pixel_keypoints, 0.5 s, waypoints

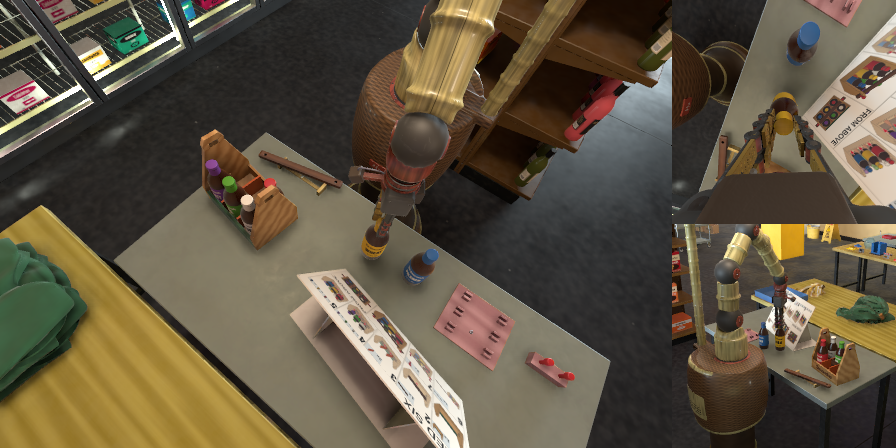R 106 -1 692, -6 44 89, -14 88 -45, 29. Base. Camera 812, 6 -44 -89

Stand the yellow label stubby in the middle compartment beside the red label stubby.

R489342477490397471485407490 B500500500
